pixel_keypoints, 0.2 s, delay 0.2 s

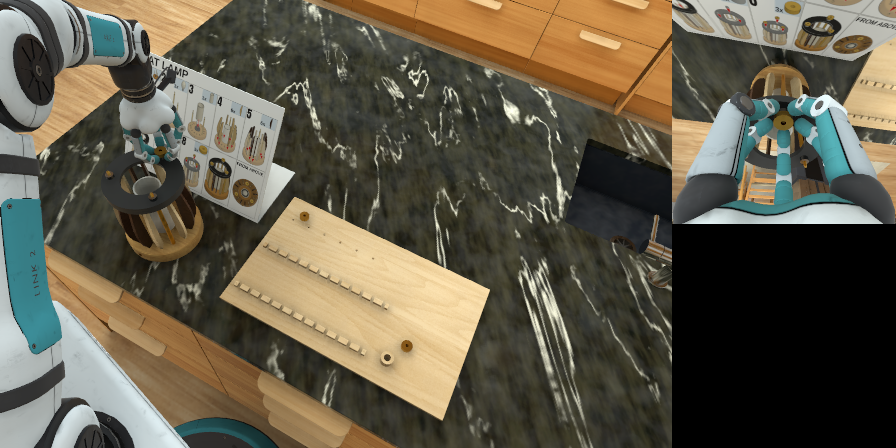R -370 -157 943, -7 56 82, 31 80 -52, 29, tips 0 -23 147, 20 -6 146, 13 18 146, -14 18 146, -21 -7 147. Base. Camera 954, 7 -55 -83

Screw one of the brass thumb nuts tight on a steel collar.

R309322499320376499330401501t500499500i501500500m501501500r500500500l499500500 B500500500
